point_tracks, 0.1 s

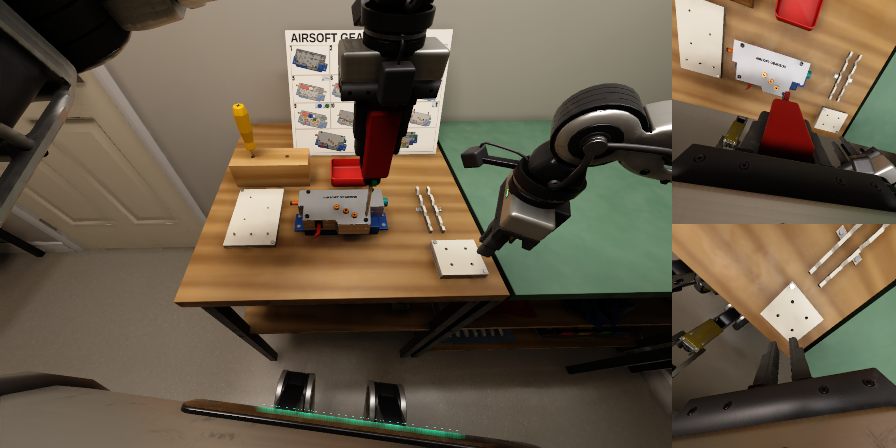R 252 33 398, 0 62 79, 48 -69 54, 16. L 60 -115 347, 0 61 79, 100 -6 4, 42. Base. Head 6 52. Camera 436, 0 -62 -79
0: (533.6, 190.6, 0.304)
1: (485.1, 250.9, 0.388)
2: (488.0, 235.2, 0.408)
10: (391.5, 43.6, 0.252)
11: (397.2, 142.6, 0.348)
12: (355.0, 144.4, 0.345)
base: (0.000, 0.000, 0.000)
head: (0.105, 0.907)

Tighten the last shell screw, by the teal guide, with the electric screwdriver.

0: (533.3, 191.1, 0.304)
1: (484.8, 251.2, 0.389)
2: (487.8, 235.5, 0.408)
10: (395.6, 22.6, 0.257)
11: (396.8, 126.1, 0.353)
12: (361.9, 127.2, 0.351)
